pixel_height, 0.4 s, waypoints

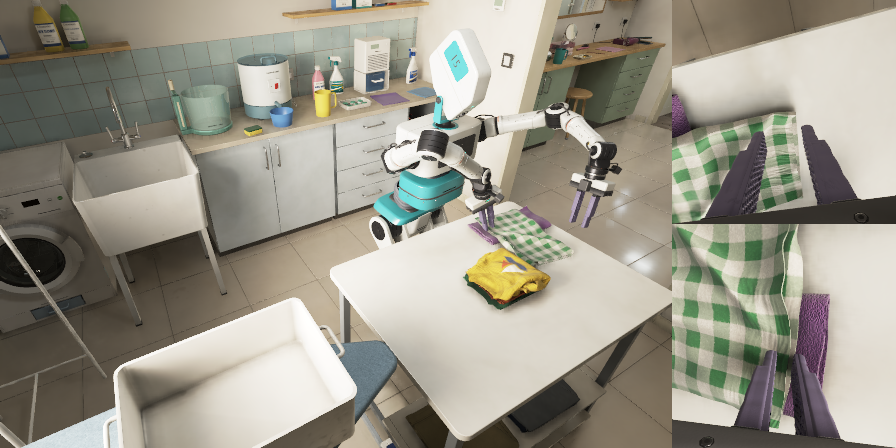R 583 910 1267, 34 94 11, -89 35 -29, 17. L 861 828 1165, -9 97 -20, 39 -15 -91, 38. Base. Camera 952, -1 57 82, 100 3 0

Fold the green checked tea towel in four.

R486223052499504506504 L578221124 B500500500
